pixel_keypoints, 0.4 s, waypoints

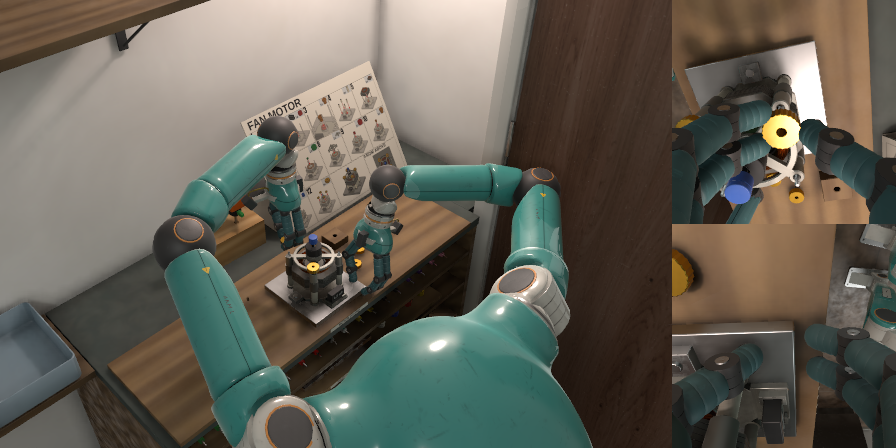R 54 121 1423, -20 86 48, 71 46 -53, 26, tips 0 -22 145, 12 21 146, -12 22 147. L -100 27 1353, 2 79 62, -50 -52 69, 16, tips 0 17 145, 12 -16 147, -12 -16 146. Base. Camera 1046, -1 -77 -64

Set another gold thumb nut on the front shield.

R536517506514580507534599503t500490503i500500500m500500500 L445444501447513498452522505t500490497i500509497m500507498 B500500500
